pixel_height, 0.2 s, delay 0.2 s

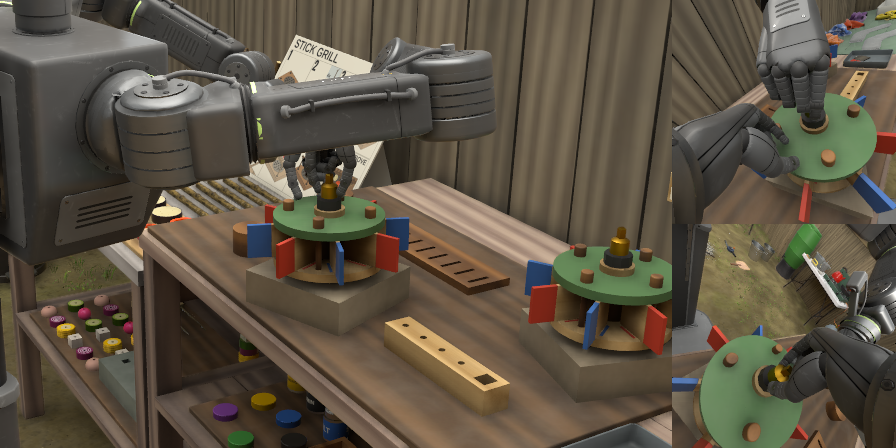R 5 519 1495, 0 100 0, -92 0 38, 12, tips 13 21 105, 13 55 105, 6 36 61, -8 34 55, -18 33 50. L -22 547 1550, 1 91 -42, -100 1 -1, 11, tips 13 -23 104, 12 -56 105, 5 -37 62, -8 -34 55, -18 -33 50. Base. Camera 705, 1 36 93, 100 -3 0

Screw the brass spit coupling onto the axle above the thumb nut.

R328187185500562500488t504536484i506468483m500500497r500500497l501500498 L309194155500500501501t500500500i498497500m500500500r500500500l500500501 B500500500
